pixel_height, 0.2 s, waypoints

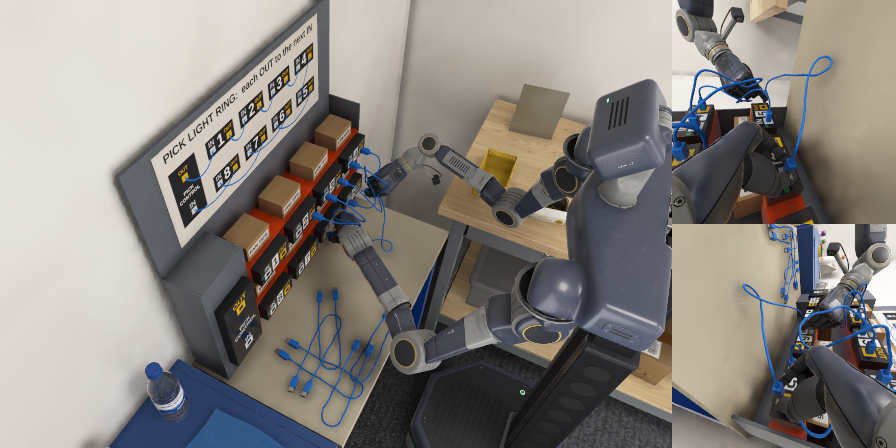R 122 1174 1156, -63 71 32, -46 0 -89, 3, tips 15 34 125, 16 59 126, 7 45 62, -10 44 55, -22 42 50. L 7 1171 971, -60 72 34, -51 -2 -86, 3, tips 16 -33 125, 16 -58 127, 7 -45 63, -10 -43 55, -22 -42 51. Base. Camera 1280, 1 76 65, 100 -1 0

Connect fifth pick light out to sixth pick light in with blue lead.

R369190105500500500497t501518494i503481493m500500500r500500500l500500500 L330233110498503501497t502473490i505527488r500500500l500500500
